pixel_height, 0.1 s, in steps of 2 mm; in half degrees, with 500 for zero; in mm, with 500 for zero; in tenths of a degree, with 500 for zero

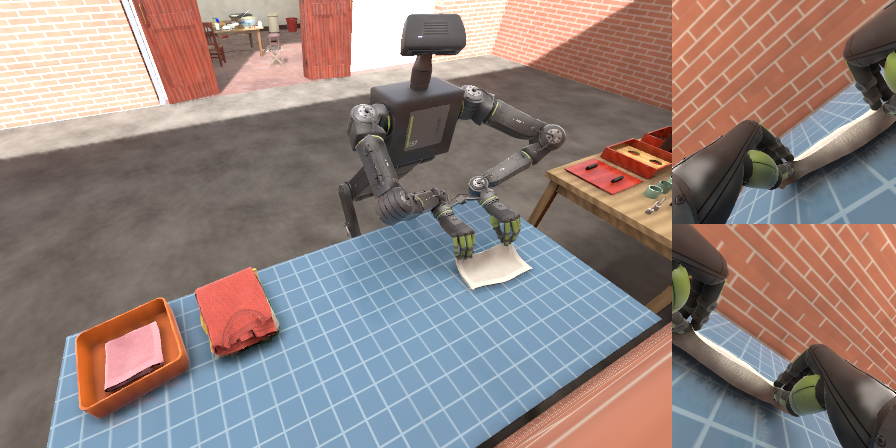R 440 768 684, 22 79 -58, 28 -62 -73, 0, tips 15 38 124, 21 52 126, 4 51 126, -13 47 121, -28 49 109. L 591 764 743, 22 80 -57, -29 61 74, 0, tips 16 -41 124, 22 -55 127, 3 -50 125, -12 -47 122, -28 -49 110. Base. Camera 1607, 0 68 74, 100 0 0

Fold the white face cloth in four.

R463253414496500499500t504531485i498480490m501491495r500500500l500500500 L501240416497500499500t503469484i498522490m502508496r500500500l500500500 B500500500
